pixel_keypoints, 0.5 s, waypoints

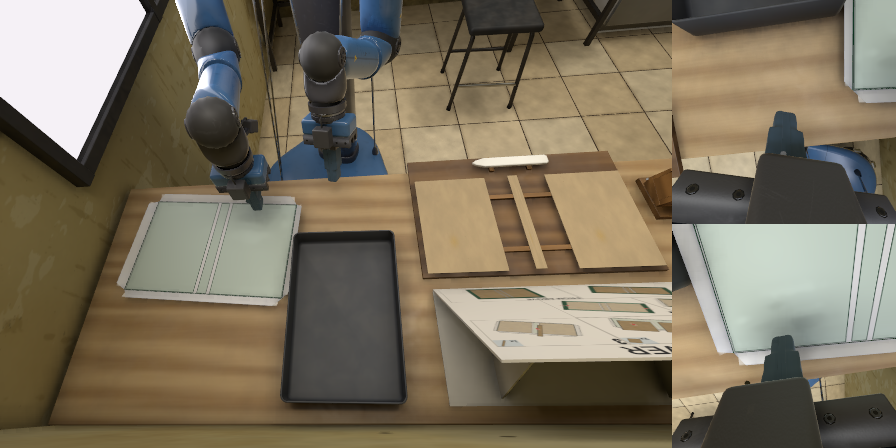R -166 -46 688, 8 47 88, -100 4 7, 0. L -4 -106 686, 9 78 62, -93 -16 32, 0. Base. Camera 620, -9 -47 -88

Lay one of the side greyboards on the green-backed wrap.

R401412500 L492340500 B494507568
